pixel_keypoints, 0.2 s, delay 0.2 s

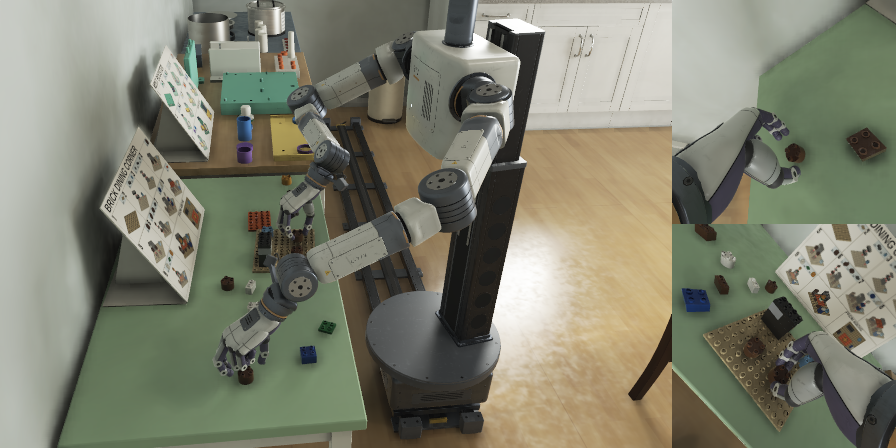R -103 23 1606, -2 85 52, -91 20 -36, 24, tips 16 27 124, 24 65 126, 6 66 125, -10 43 56, -22 42 51. L -180 275 1192, -3 85 53, 92 -19 34, 51, tips 15 -14 124, 23 -79 125, 7 -80 125, -10 -41 66, -21 -39 60. Base. Camera 918, 3 -84 -53

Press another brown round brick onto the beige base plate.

R460455502465513501455516504t502524492i498487496m499488495r500500500l500500500 L406651512423713509395724513t500492500i500508500m500507500r500500500l499500499 B500500500
